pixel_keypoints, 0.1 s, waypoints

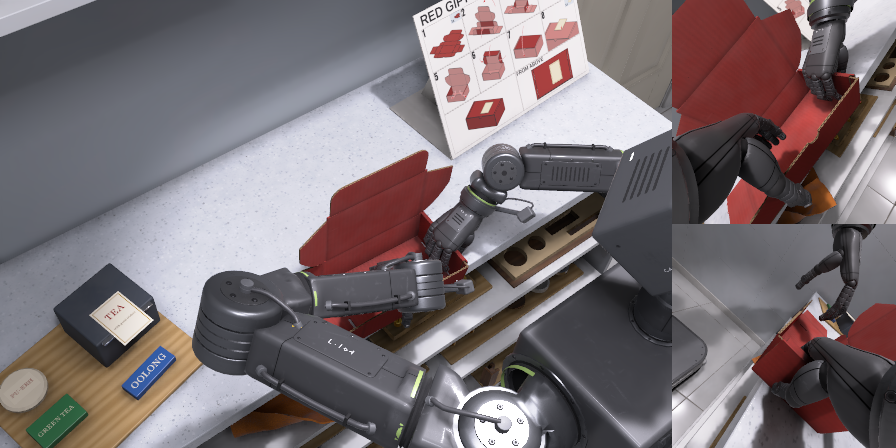R 203 69 1405, -5 64 77, -79 45 -42, 3, tips 14 34 103, 17 50 105, 4 50 103, -10 49 101, -23 50 91. L 99 124 1280, 1 64 77, 30 73 -61, 71, tips 13 3 105, 18 -80 105, 4 -81 105, -10 -81 102, -23 -81 89. Base. Camera 2021, 1 -61 -79

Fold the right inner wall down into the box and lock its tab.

R622491501614552500608559501t502529483i499480491m500492496r500496498l500500500 L555556549567661529547613535t500499500i500500500m500500500r500500500l500500500 B500500500
